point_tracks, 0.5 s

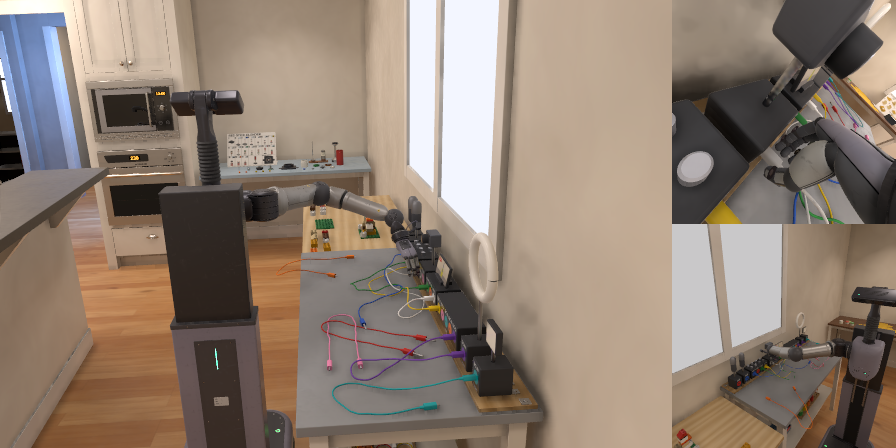R 278 166 1896, 23 92 32, 17 28 -94, 23, tips 12 22 104, 17 57 105, 4 57 105, -11 55 102. Base. Camera 1582, -4 -96 -29
0: (407.2, 238.9, 1.858)
1: (411.7, 267.7, 1.916)
2: (415.4, 272.1, 1.876)
3: (0.012, 0.022, 0.104)
4: (0.017, 0.057, 0.105)
5: (0.004, 0.057, 0.105)
6: (-0.011, 0.055, 0.102)
base: (0.000, 0.000, 0.000)

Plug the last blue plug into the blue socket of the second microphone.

0: (376.8, 234.5, 1.827)
1: (383.2, 264.3, 1.881)
2: (384.4, 268.7, 1.842)
3: (0.013, 0.022, 0.104)
4: (0.017, 0.056, 0.105)
5: (0.004, 0.056, 0.105)
6: (-0.011, 0.057, 0.102)
